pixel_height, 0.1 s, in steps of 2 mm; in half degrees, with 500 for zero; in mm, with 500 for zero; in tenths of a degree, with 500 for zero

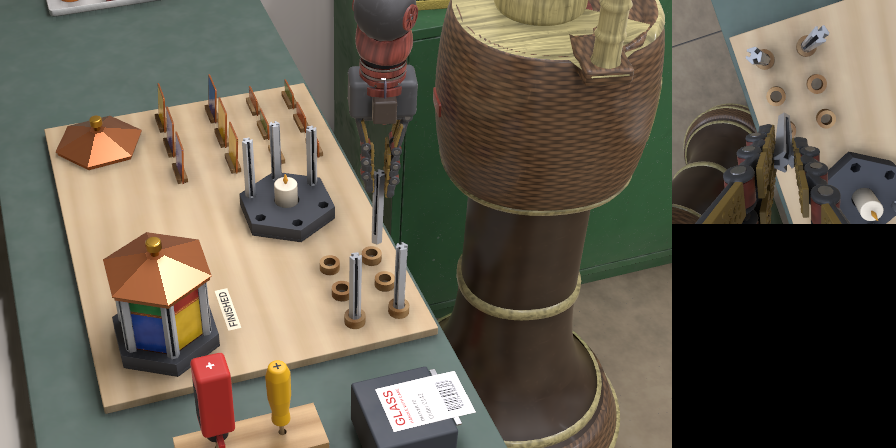R 61 1001 1288, 0 100 -1, -100 -1 -6, 14. Base. Camera 2111, 0 65 76, 100 0 0

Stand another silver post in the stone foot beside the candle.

R364161557501507500486 B500500500
